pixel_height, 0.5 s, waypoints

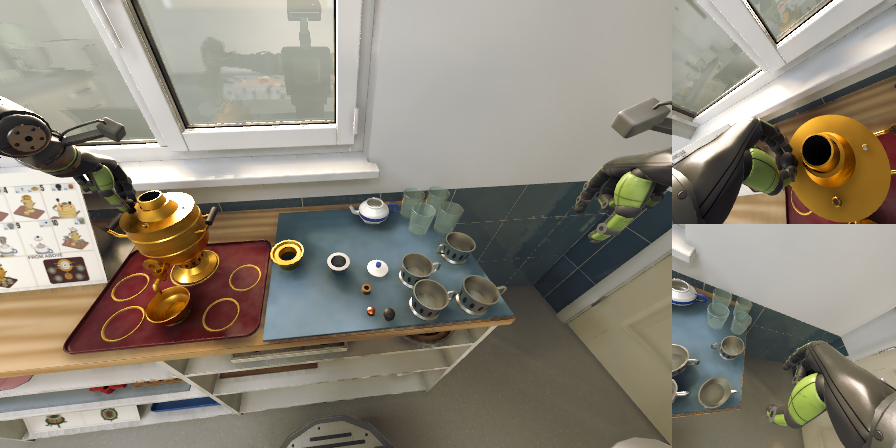R 407 242 278, 1 100 -1, 39 0 92, 38, tips 15 10 124, 15 84 125, 6 43 74, -10 40 66, -22 39 60. L -459 300 402, 0 100 -2, 41 -2 -91, 18, tips 16 -31 124, 24 -64 125, 6 -63 125, -10 -40 63, -21 -39 57. Base. Head -6 42. Camera 545, 0 67 74, 100 0 0

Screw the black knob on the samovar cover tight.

R589218303500500500501t500500500i500500500m500500500r500500500l500500500 L123201245500591500485t499487496i499508498m499507498r500499494l500500496 B500500500
